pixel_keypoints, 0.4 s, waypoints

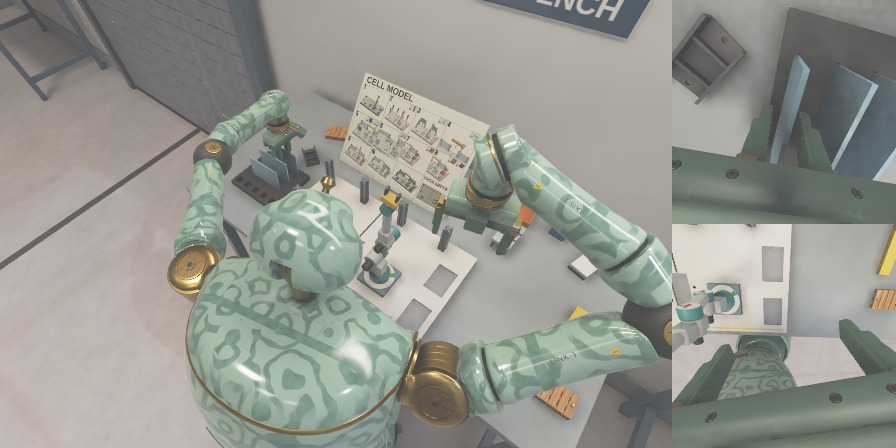R 249 25 687, 6 58 82, 90 32 -29, 110. L -175 -228 1237, 3 61 79, -65 61 -44, 25. Base. Camera 909, -7 -57 -82

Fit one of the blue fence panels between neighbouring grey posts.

R647458500 L443357503446402507451398498 B500500500
